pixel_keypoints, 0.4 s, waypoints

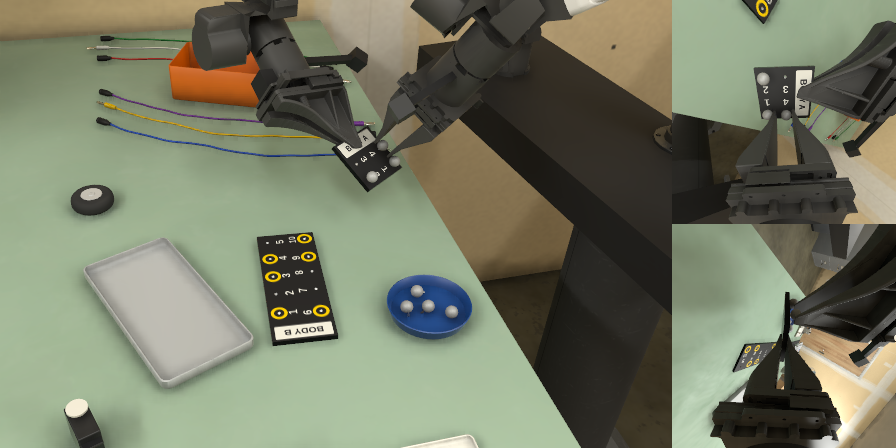R 21 -103 910, 44 86 -25, 46 -45 -76, 5. L 65 -101 907, -46 45 76, -67 -74 2, 21. Camera 563, 3 -80 -60

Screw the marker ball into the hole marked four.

R474263501512384498520370503 L610287501540367490570377513
